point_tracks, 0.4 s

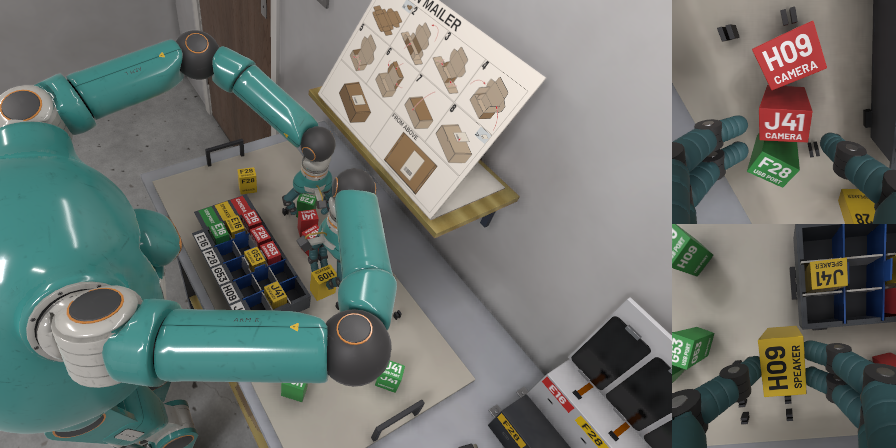R -21 101 993, -22 68 70, -48 -70 53, 28, tips 0 -23 145, 12 21 147, -12 22 146. L -66 -39 1205, -13 53 84, -96 14 -23, 57, tips 0 38 145, 12 -36 147, -12 -36 147. Base. Camera 990, 10 -65 -76
0: (338.0, 233.6, 0.909)
1: (330.2, 282.1, 0.980)
2: (319.1, 264.4, 1.005)
3: (0.000, -0.023, 0.145)
4: (0.012, 0.021, 0.147)
5: (-0.012, 0.022, 0.146)
10: (312.2, 177.2, 1.105)
11: (292.6, 209.1, 1.196)
12: (323.1, 205.0, 1.214)
13: (0.000, 0.038, 0.145)
14: (0.012, -0.036, 0.147)
15: (-0.012, -0.036, 0.147)
base: (0.000, 0.000, 0.000)

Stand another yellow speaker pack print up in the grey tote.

0: (299.8, 217.9, 0.926)
1: (301.9, 264.1, 1.003)
2: (286.8, 259.3, 1.007)
3: (0.000, -0.011, 0.141)
4: (0.012, 0.011, 0.144)
5: (-0.012, 0.012, 0.143)
10: (312.1, 177.7, 1.106)
11: (292.3, 209.6, 1.197)
12: (322.9, 205.5, 1.215)
